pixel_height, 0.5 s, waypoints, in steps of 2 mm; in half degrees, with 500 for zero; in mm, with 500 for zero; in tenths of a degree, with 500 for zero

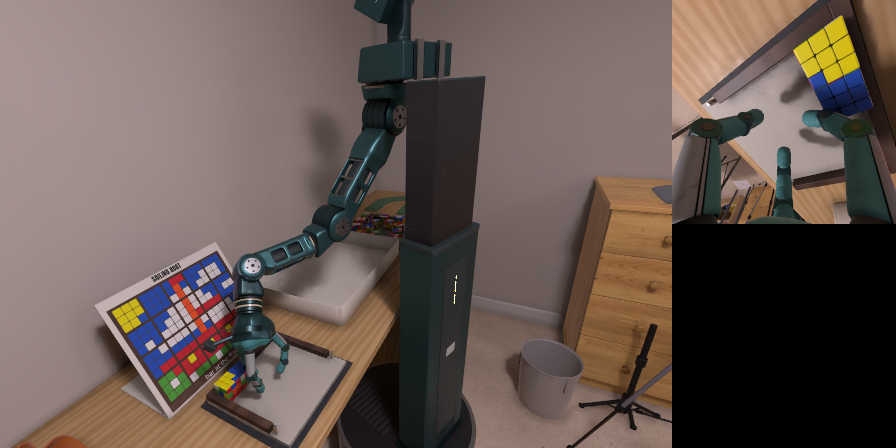R -206 599 585, 11 99 -12, 4 12 99, 54, tips 0 -36 153, 29 17 152, -31 18 152. Base. Camera 1443, -3 38 93, 100 7 0

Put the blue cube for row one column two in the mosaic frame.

R262370426500500500504t500500500i506503502m501500500
